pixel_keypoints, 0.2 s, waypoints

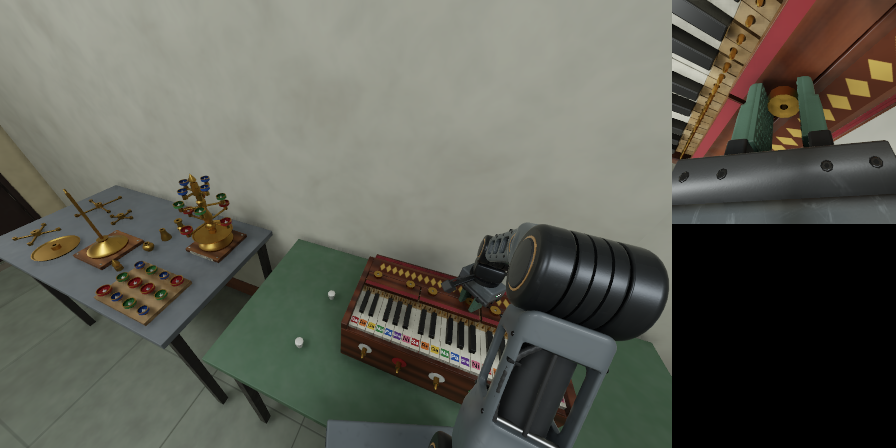R 376 216 690, 0 79 61, -40 -56 72, 25. Base. Camera 792, 0 -79 -62

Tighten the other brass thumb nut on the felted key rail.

R649571500635622503630605497 B500500500
